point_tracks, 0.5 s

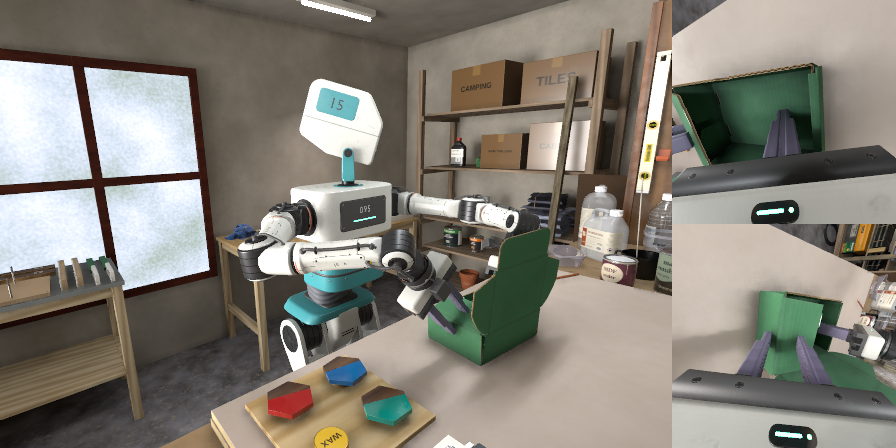R 267 209 795, 59 62 52, 60 -76 24, 46. L 396 251 890, -26 97 3, 80 20 57, 0. Base. Camera 502, -3 -98 -22
0: (430.8, 288.6, 0.733)
1: (447.4, 329.3, 0.787)
2: (462.6, 304.9, 0.803)
10: (506.6, 277.3, 0.887)
11: (495.8, 323.7, 0.896)
12: (491.4, 323.4, 0.885)
base: (0.000, 0.000, 0.000)

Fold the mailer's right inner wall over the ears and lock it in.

0: (438.8, 292.8, 0.748)
1: (448.6, 337.9, 0.794)
2: (464.7, 317.4, 0.814)
10: (506.3, 280.3, 0.888)
11: (495.2, 326.5, 0.898)
12: (490.9, 326.3, 0.886)
